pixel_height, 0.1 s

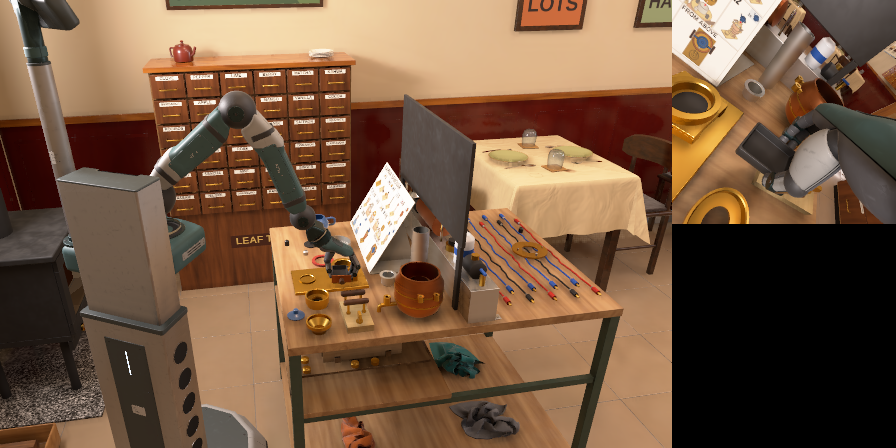R 7 861 1445, -1 100 2, 100 1 7, 43, tips 15 18 124, 21 75 125, 4 76 125. Base. Camera 974, 0 43 90, 100 1 0

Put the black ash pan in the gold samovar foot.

R345274089501494499485t502523494i500484497m500493498 B500500500
